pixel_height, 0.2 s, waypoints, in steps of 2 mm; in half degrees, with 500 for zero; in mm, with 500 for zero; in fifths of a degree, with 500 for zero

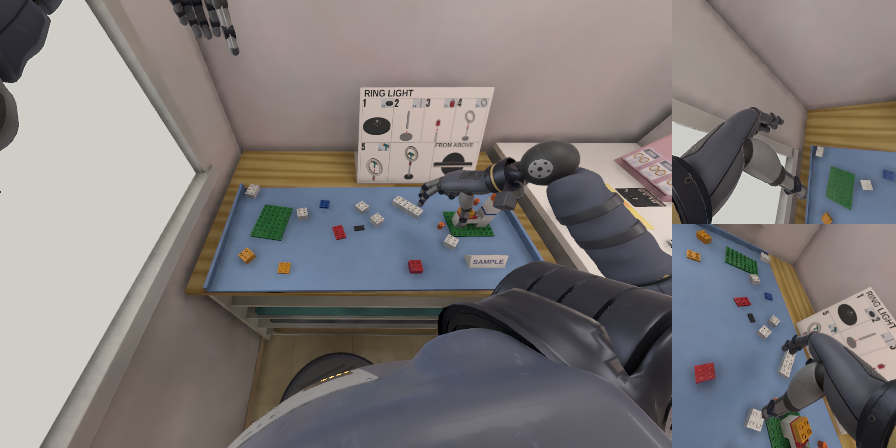R 266 433 365, 0 100 0, -73 0 68, 93, tips 15 -8 124, 24 99 126, 6 102 125, -10 40 67, -21 39 61. L -198 117 493, 0 100 0, 56 0 -83, 96, tips 15 12 123, 21 -106 124, 4 -106 125, -13 -107 122, -28 -104 102. Head -24 53. Camera 1428, 0 80 60, 100 0 0

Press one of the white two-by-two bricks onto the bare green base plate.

R443213493500499499480t500512500i500488500m500488500r500500500l500500498 L221036656
